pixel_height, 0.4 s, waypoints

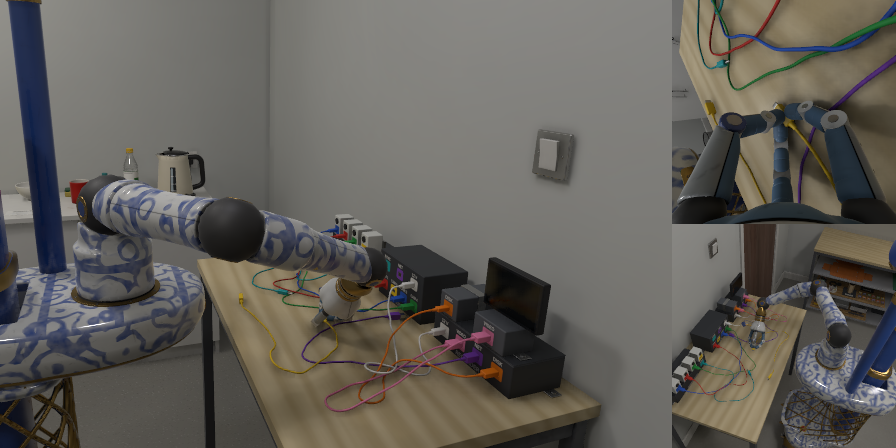R -6 534 1117, -33 72 62, 33 70 -63, 6, tips 0 -7 142, 13 2 144, -12 2 144. Base. Camera 547, 1 27 96, 100 -4 0

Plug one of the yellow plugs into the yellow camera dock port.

R323314017500501500494t500503498i485496493m514496493 B500500500
